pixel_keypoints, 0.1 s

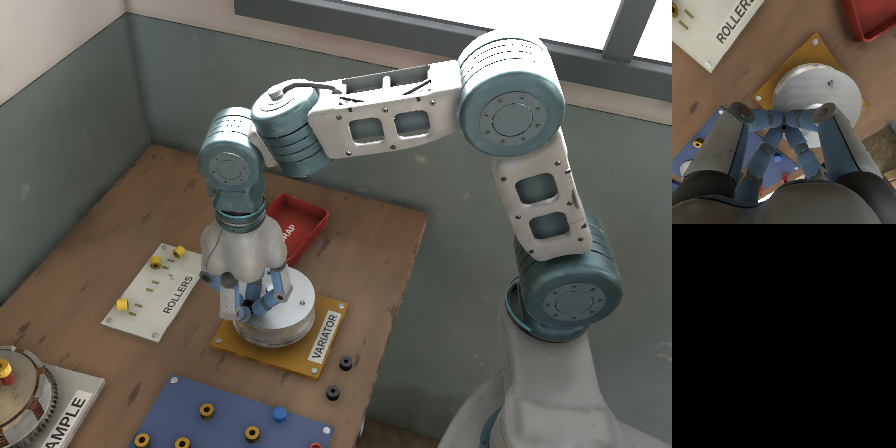R -122 107 857, -5 72 69, 96 23 -17, 12, tips 0 -16 156, 16 0 157, 0 16 157, -16 0 156. Camera 764, 5 -72 -69

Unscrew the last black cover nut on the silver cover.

R408521498402609498420617498t500498500i501500500m500501500r498500500
